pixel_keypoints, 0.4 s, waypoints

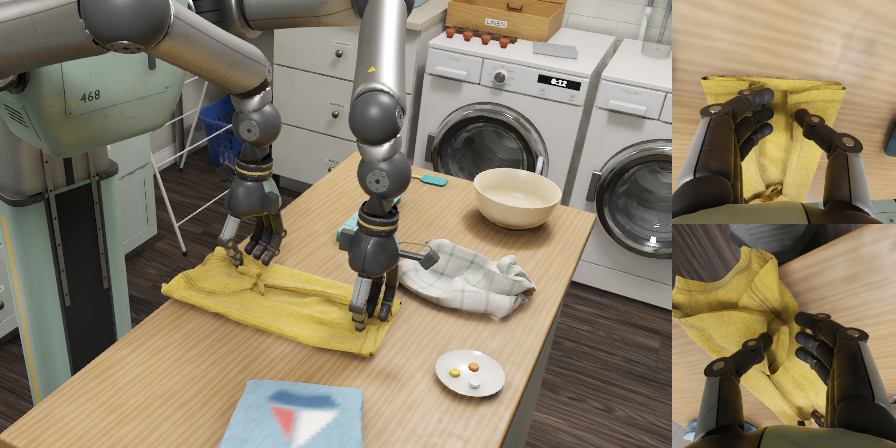R -148 51 1234, -11 89 45, 70 -25 67, 24, tips 0 -22 145, 23 20 147, 0 20 146, -23 20 147. L 46 139 1126, -10 90 42, -36 36 -86, 22, tips 0 21 145, 23 -19 146, 0 -19 147, -23 -19 147. Base. Camera 708, 6 -86 -50

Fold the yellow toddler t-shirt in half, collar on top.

R417444500406545504428530506t500497500i500503500m500503500r500503500 L538524498526635505537609508t500504500i500496500m500496500r500496500 B500500500
